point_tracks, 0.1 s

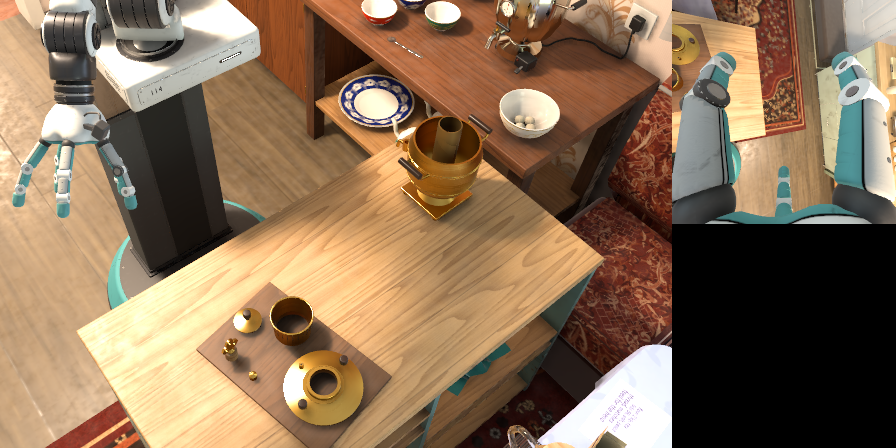R -414 -44 1121, -4 97 25, -97 -10 22, 158, tips 0 -90 147, 85 -28 147, 53 73 147, -53 73 147, -85 -28 147. Base. Camera 1373, 2 -60 -80
0: (74.8, 121.1, 1.091)
1: (128.8, 200.6, 1.101)
2: (30.4, 191.0, 1.140)
3: (0.000, -0.090, 0.147)
4: (0.085, -0.028, 0.147)
5: (0.053, 0.073, 0.147)
6: (-0.053, 0.073, 0.147)
7: (-0.085, -0.028, 0.147)
base: (0.000, 0.000, 0.000)

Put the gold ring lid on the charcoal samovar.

0: (78.5, 124.9, 1.093)
1: (135.4, 202.6, 1.109)
2: (34.1, 195.9, 1.139)
3: (0.000, -0.088, 0.147)
4: (0.083, -0.027, 0.147)
5: (0.052, 0.071, 0.147)
6: (-0.052, 0.071, 0.147)
7: (-0.083, -0.027, 0.147)
